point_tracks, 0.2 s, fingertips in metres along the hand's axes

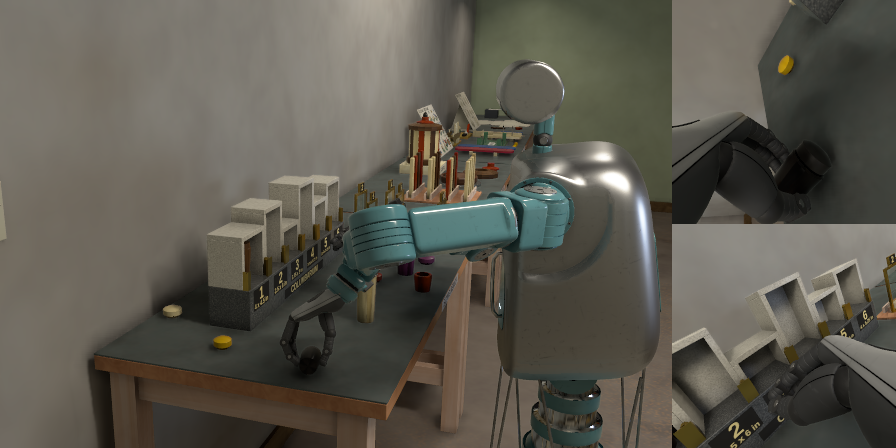R 3 48 1719, -89 43 -14, -27 -26 93, 0, tips 15 43 124, 21 53 125, 4 50 125. L -53 260 1370, -4 100 -7, 100 3 -8, 35, tips 15 -20 124, 21 -70 126, 4 -69 126. Base. Camera 612, 1 -97 -25
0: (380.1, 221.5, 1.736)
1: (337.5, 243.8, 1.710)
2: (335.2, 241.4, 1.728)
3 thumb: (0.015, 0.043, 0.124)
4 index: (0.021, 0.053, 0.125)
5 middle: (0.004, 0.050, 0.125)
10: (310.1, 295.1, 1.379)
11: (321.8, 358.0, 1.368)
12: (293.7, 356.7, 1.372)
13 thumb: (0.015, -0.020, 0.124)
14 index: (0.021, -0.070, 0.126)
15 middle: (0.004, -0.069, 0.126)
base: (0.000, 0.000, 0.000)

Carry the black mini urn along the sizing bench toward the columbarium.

0: (380.1, 221.6, 1.736)
1: (337.5, 243.8, 1.710)
2: (335.3, 241.5, 1.729)
3 thumb: (0.016, 0.046, 0.123)
4 index: (0.021, 0.050, 0.124)
5 middle: (0.004, 0.049, 0.124)
10: (310.1, 286.0, 1.374)
11: (317.9, 348.9, 1.364)
12: (297.7, 348.0, 1.367)
13 thumb: (0.016, -0.030, 0.122)
14 index: (0.021, -0.063, 0.124)
15 middle: (0.004, -0.067, 0.124)
